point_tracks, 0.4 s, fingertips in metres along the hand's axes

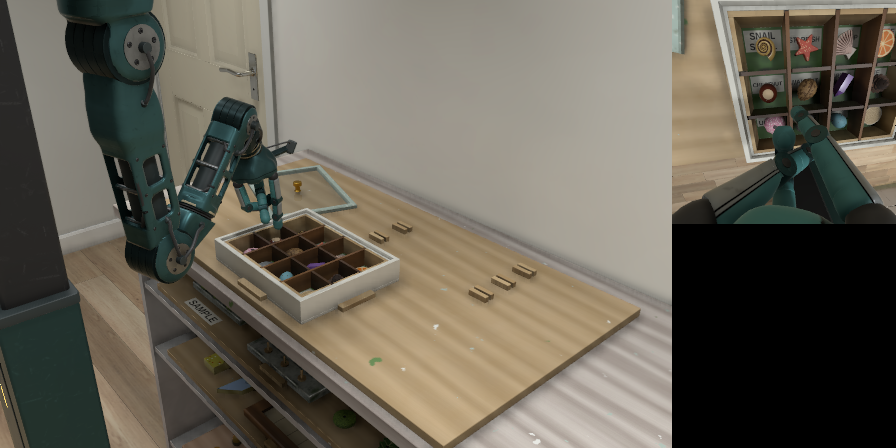R -137 -12 1336, 20 88 44, 9 43 -90, 34, tips 0 40 130, 16 9 162, 15 -9 108. Base. Camera 694, -1 -90 -45
0: (251.0, 162.1, 1.283)
1: (266.5, 211.6, 1.360)
2: (266.5, 223.0, 1.311)
3 thumb: (0.000, 0.040, 0.130)
4 index: (0.016, 0.009, 0.162)
5 middle: (0.015, -0.009, 0.108)
base: (0.000, 0.000, 0.000)

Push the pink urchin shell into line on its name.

0: (231.6, 160.8, 1.295)
1: (252.5, 213.5, 1.357)
2: (248.2, 222.1, 1.306)
3 thumb: (0.000, 0.034, 0.135)
4 index: (0.016, 0.010, 0.162)
5 middle: (0.019, -0.011, 0.099)
